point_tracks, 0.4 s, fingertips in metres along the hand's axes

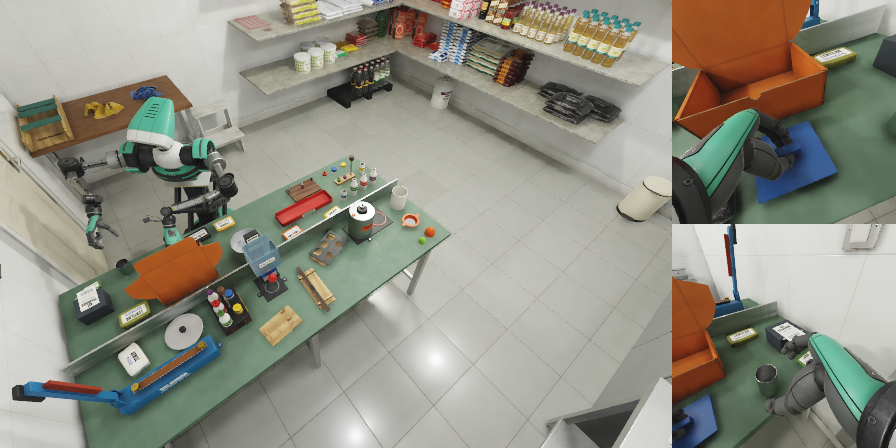R -1128 83 1520, 57 73 39, -31 62 -71, 76, tips 15 2 124, 23 92 126, 6 92 125, -10 40 66, -21 39 60. L -896 151 1646, -34 78 53, -61 -61 51, 11, tips 15 -34 123, 23 -60 125, 6 -60 124, -10 -40 60, -21 -39 55. Base. Camera 2216, 1 -64 -77
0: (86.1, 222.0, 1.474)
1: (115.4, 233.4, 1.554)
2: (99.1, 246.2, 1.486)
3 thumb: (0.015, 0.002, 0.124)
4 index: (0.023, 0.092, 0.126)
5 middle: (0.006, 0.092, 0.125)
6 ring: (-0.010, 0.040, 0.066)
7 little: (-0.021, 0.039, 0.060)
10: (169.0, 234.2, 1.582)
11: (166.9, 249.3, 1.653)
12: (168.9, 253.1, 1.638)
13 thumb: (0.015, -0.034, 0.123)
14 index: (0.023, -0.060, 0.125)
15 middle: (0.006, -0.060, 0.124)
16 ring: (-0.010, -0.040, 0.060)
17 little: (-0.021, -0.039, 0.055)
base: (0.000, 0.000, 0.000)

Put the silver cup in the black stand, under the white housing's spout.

0: (91.6, 229.1, 1.521)
1: (119.2, 241.2, 1.573)
2: (100.6, 253.3, 1.514)
3 thumb: (0.015, 0.001, 0.124)
4 index: (0.023, 0.092, 0.125)
10: (169.1, 234.3, 1.582)
11: (167.3, 250.0, 1.651)
12: (168.6, 252.5, 1.641)
13 thumb: (0.017, -0.053, 0.116)
14 index: (0.022, -0.051, 0.122)
15 middle: (0.006, -0.052, 0.121)
16 ring: (-0.010, -0.040, 0.058)
17 little: (-0.021, -0.040, 0.052)
